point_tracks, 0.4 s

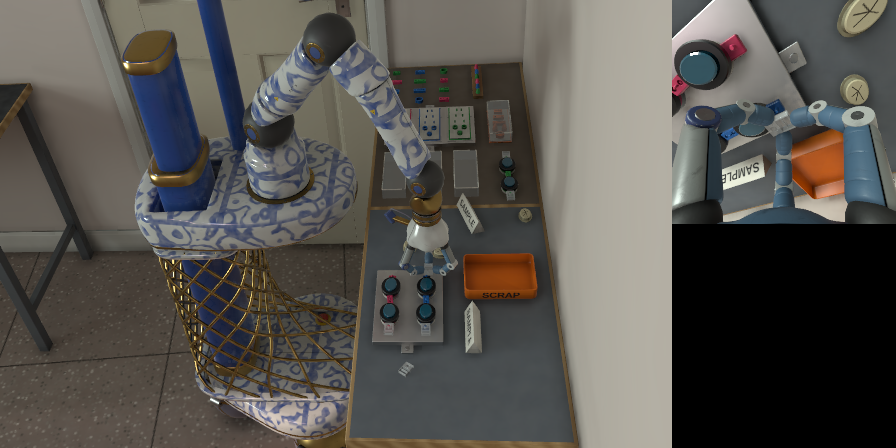R 201 97 1714, 11 74 67, 90 -36 25, 19, tips 0 -20 132, 14 8 133, -15 9 133. Base. Camera 2035, -11 -74 -67
0: (426.3, 227.1, 1.634)
1: (420.1, 271.2, 1.710)
2: (436.0, 264.5, 1.719)
3: (0.000, -0.020, 0.132)
4: (0.014, 0.008, 0.133)
5: (-0.015, 0.009, 0.133)
base: (0.000, 0.000, 0.000)

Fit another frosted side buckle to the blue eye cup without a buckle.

0: (425.3, 229.6, 1.649)
1: (422.0, 272.3, 1.725)
2: (431.7, 268.2, 1.731)
3: (0.000, -0.015, 0.130)
4: (0.014, 0.007, 0.132)
5: (-0.011, 0.003, 0.130)
